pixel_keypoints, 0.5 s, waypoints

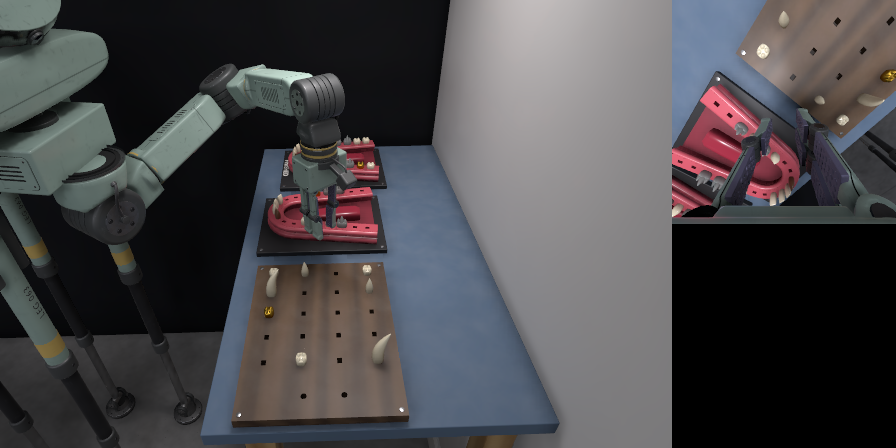R -26 -3 844, 2 80 59, -76 40 -51, 30. Camera 584, -1 -80 -59

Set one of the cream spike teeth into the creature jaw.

R465445462482524453456528477
